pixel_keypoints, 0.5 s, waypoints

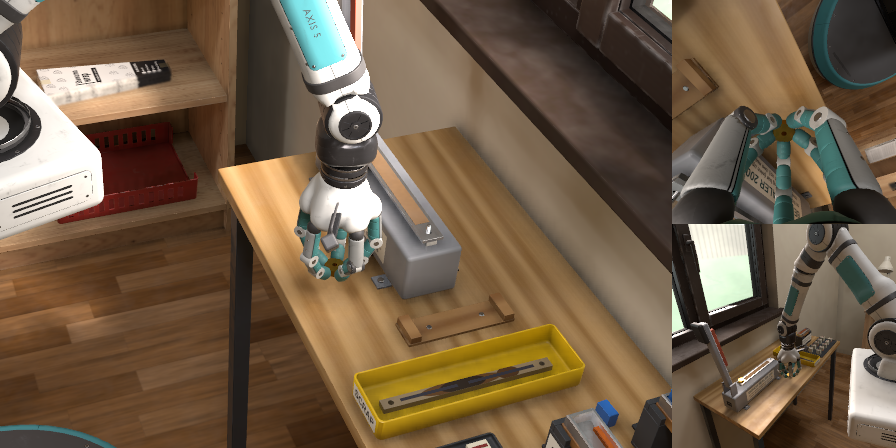R -2 54 1510, -7 77 63, -46 -59 66, 21, tips 0 -18 145, 18 -6 145, 11 15 145, -11 15 145, -18 -5 145. Base. Camera 1051, 7 -77 -63

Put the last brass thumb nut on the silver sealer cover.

R559360469558475479539469463t500514492i481507489m488484489r513484488l519505489 B500501500
